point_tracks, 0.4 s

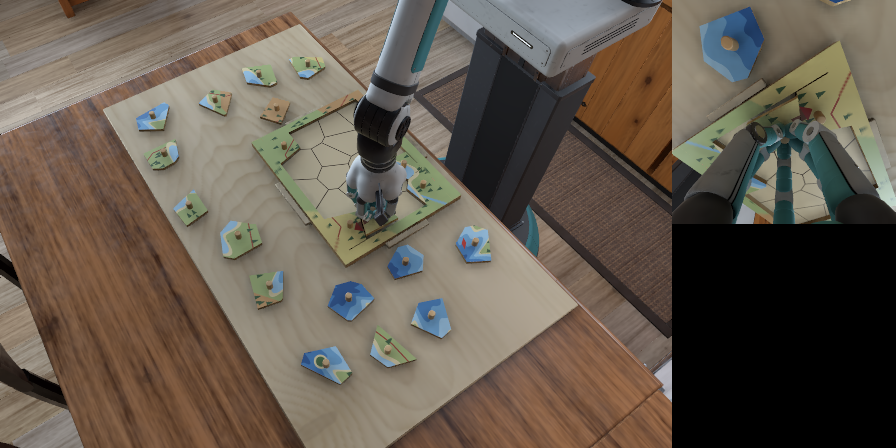R 72 -29 1023, 1 53 85, -61 -67 43, 8, tips 0 -9 147, 10 -2 147, 7 11 148, -8 11 148, -11 -2 147. Base. Camera 907, -1 -53 -85
0: (376.1, 169.9, 0.921)
1: (377.2, 212.9, 1.017)
2: (368.0, 203.5, 1.029)
3: (0.000, -0.009, 0.147)
4: (0.010, -0.002, 0.147)
5: (0.007, 0.011, 0.148)
6: (-0.008, 0.011, 0.148)
7: (-0.011, -0.002, 0.147)
base: (0.000, 0.000, 0.000)

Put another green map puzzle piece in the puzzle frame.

0: (375.7, 169.6, 0.923)
1: (375.6, 211.3, 1.021)
2: (369.0, 204.5, 1.029)
3: (0.000, 0.000, 0.143)
4: (0.002, 0.001, 0.142)
5: (0.000, 0.002, 0.142)
6: (0.001, 0.000, 0.140)
7: (-0.002, 0.000, 0.142)
